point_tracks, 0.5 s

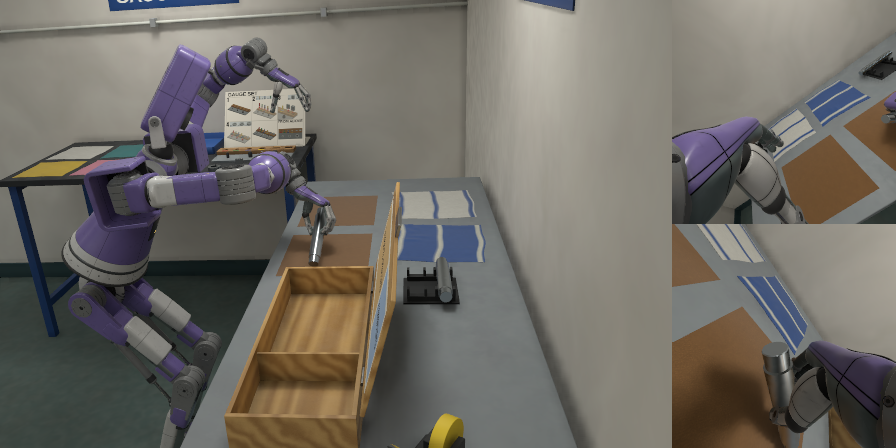R -54 20 1851, 2 100 4, 99 -2 -12, 27, tips 17 27 124, 22 68 126, 5 70 125, -13 61 121. L -156 -389 2084, 6 93 37, -99 2 12, 96, tips 15 12 123, 21 -106 124, 4 -106 125, -13 -107 122. Base. Camera 1628, -6 -93 -37
0: (316.1, 189.7, 1.846)
1: (309.4, 229.9, 1.854)
2: (324.8, 229.7, 1.848)
3: (0.017, 0.027, 0.124)
4: (0.022, 0.068, 0.126)
5: (0.005, 0.070, 0.125)
6: (-0.013, 0.061, 0.121)
10: (285.5, 71.6, 2.040)
11: (272.0, 108.5, 2.091)
12: (305.8, 107.0, 2.077)
13: (0.015, 0.012, 0.123)
14: (0.021, -0.106, 0.124)
15: (0.004, -0.106, 0.125)
16: (-0.013, -0.107, 0.122)
base: (0.000, 0.000, 0.000)

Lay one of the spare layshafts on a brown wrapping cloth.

0: (316.9, 196.5, 1.867)
1: (312.7, 236.2, 1.872)
2: (323.1, 236.0, 1.868)
3: (0.017, 0.057, 0.113)
4: (0.020, 0.048, 0.119)
5: (0.005, 0.061, 0.122)
6: (-0.012, 0.058, 0.120)
10: (285.3, 71.5, 2.039)
11: (271.7, 108.4, 2.090)
12: (305.5, 106.9, 2.076)
